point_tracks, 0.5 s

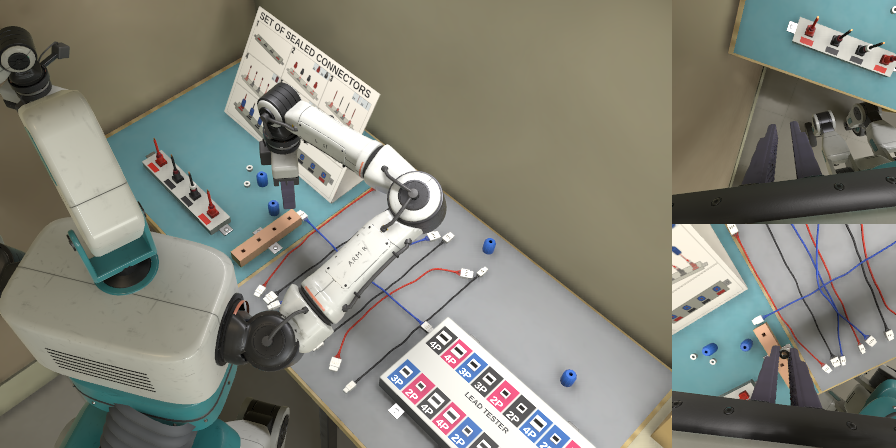R -95 -51 1428, 1 59 80, 9 80 -59, 14. L -550 -149 1428, 0 58 81, 94 29 -20, 20. Base. Camera 1278, 0 -59 -81
0: (284.1, 157.8, 1.331)
1: (287.5, 191.1, 1.438)
2: (288.4, 204.3, 1.418)
10: (41.8, 106.1, 1.331)
11: (70.2, 151.4, 1.424)
12: (53.2, 146.2, 1.432)
base: (0.000, 0.000, 0.000)

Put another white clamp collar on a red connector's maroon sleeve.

0: (224.5, 146.3, 1.365)
1: (232.0, 180.1, 1.471)
2: (232.0, 191.3, 1.453)
10: (41.6, 106.1, 1.331)
11: (70.2, 151.5, 1.424)
12: (53.2, 146.2, 1.433)
